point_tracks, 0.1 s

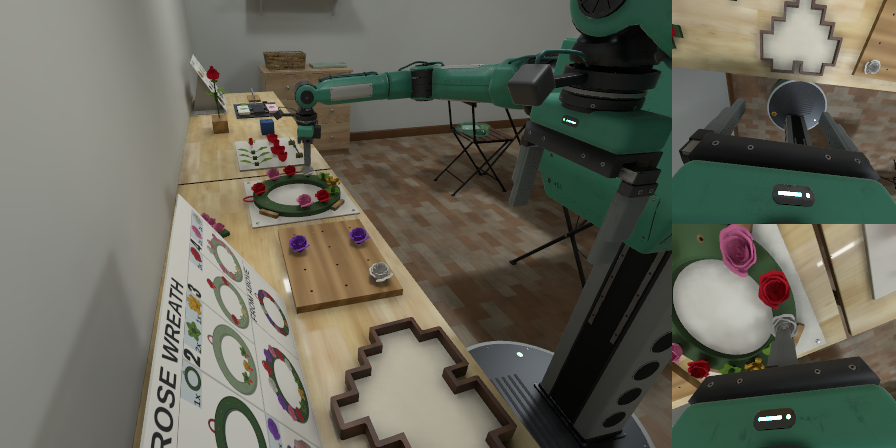R -94 -211 1213, -1 86 51, 3 -51 86, 0. L 235 -4 392, -1 86 51, -22 -50 84, 110. Camera 520, 1 -86 -51
0: (305.4, 122.7, 1.151)
1: (306.2, 160.1, 1.204)
2: (306.8, 157.9, 1.221)
10: (596.7, 103.7, 0.331)
11: (516.7, 193.1, 0.447)
12: (606.6, 253.6, 0.338)

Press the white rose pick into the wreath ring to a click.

0: (305.5, 125.1, 1.155)
1: (306.3, 162.3, 1.208)
2: (306.8, 160.1, 1.225)
10: (596.8, 103.7, 0.331)
11: (516.7, 193.0, 0.447)
12: (606.5, 253.7, 0.338)
